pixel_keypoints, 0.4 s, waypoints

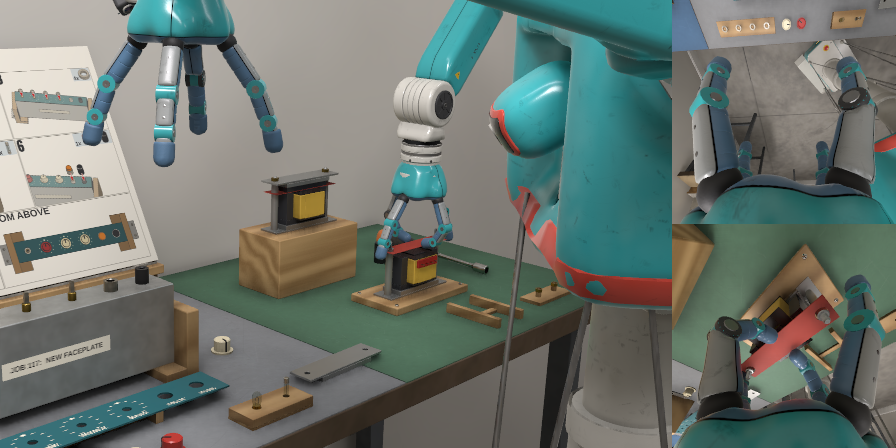R 119 31 1455, -4 97 25, 73 20 -66, 23, tips 0 -18 111, 79 0 120, 0 18 111, -79 0 120. L -124 -71 786, -3 97 25, 4 -25 97, 126, tips 0 73 123, 73 0 123, 0 -73 123, -73 0 123. Base. Camera 1324, 3 -97 -25

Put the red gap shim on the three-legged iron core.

R583422500571536498585542504t500504498i501500500m500494497r500500500 L345143500 B500500500
